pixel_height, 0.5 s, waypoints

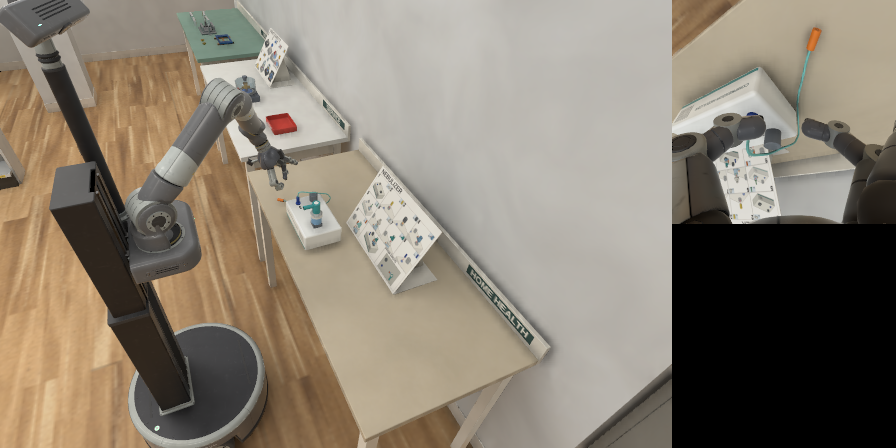R -196 1027 1398, 40 91 -6, 15 -1 99, 38, tips 0 -32 158, 30 124 157, 0 29 160, -30 125 157. Base. Camera 1169, 2 67 74, 100 -3 0

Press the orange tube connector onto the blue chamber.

R283185099515501571501t500500500i500499500m500500500r500500500 B500500500
